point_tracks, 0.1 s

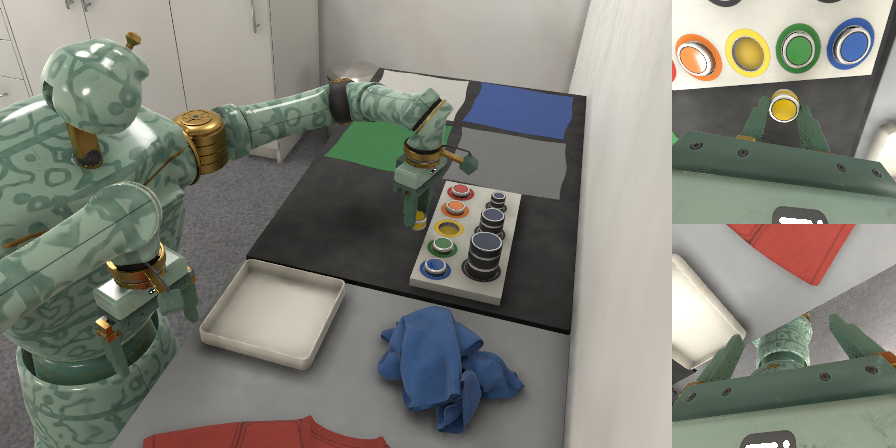R -242 156 848, 0 79 61, -60 49 -63, 110. L 152 -19 1180, -1 79 61, -60 49 -64, 37. Base. Camera 1553, 0 -79 -61
0: (139.2, 272.0, 0.775)
1: (192.2, 310.2, 0.889)
2: (117.2, 368.2, 0.807)
10: (421.3, 158.7, 1.106)
11: (407.7, 220.3, 1.162)
12: (423.3, 206.0, 1.198)
base: (0.000, 0.000, 0.000)

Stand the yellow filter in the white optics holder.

0: (139.3, 272.0, 0.775)
1: (192.2, 310.2, 0.889)
2: (117.2, 368.3, 0.807)
10: (442.8, 155.4, 1.116)
11: (429.2, 216.3, 1.173)
12: (443.4, 202.7, 1.207)
